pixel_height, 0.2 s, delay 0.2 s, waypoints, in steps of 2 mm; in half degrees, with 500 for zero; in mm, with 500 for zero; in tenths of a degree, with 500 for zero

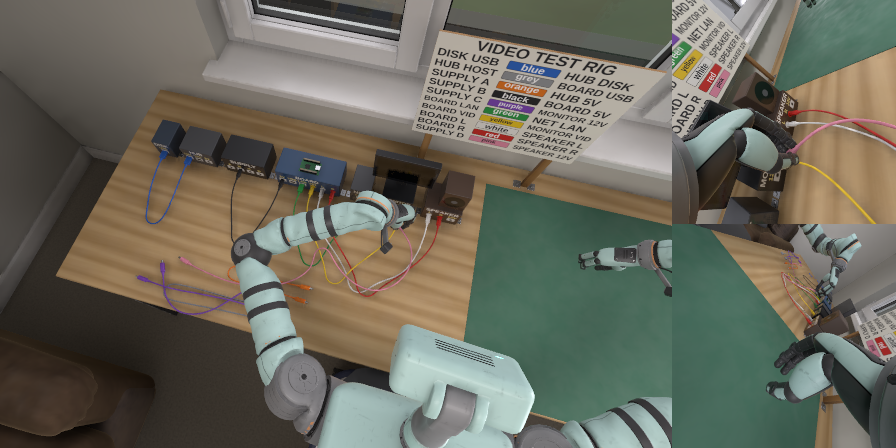R 627 929 264, 1 100 6, -97 0 26, 20, tips 13 23 104, 20 56 105, 6 56 106. L 156 928 374, -1 100 1, -88 0 -48, 5, tips 12 -30 105, 20 -47 105, 4 -48 105. Base. Camera 1792, -1 93 38, 100 1 0

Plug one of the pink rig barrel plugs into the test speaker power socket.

R591265432500500500501t500499500i500500500m500501500 L399224432499500499495t502480492i498509496m500510495 B513459499
